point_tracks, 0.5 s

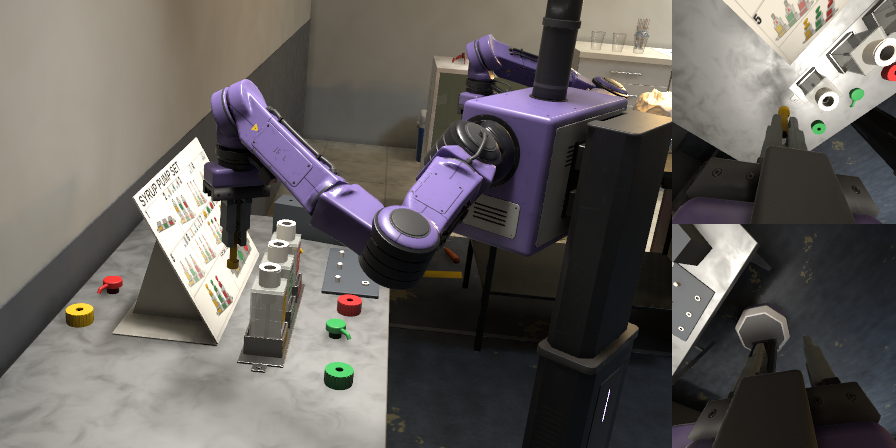R 323 -190 1849, -8 93 35, 66 -22 72, 52. L -164 21 1258, -9 93 35, 87 -10 48, 11. Base. Camera 705, 8 -93 -35
0: (478.4, 92.6, 1.807)
1: (463.2, 145.2, 1.823)
2: (479.3, 140.8, 1.875)
10: (236.7, 164.8, 1.216)
11: (242.1, 235.3, 1.265)
12: (224.2, 237.3, 1.251)
base: (0.000, 0.000, 0.000)

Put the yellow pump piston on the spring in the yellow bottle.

0: (478.5, 92.5, 1.808)
1: (463.2, 145.0, 1.824)
2: (479.3, 140.7, 1.876)
10: (274.5, 150.3, 1.270)
11: (276.2, 218.7, 1.316)
12: (265.2, 219.9, 1.307)
base: (0.000, 0.000, -0.001)
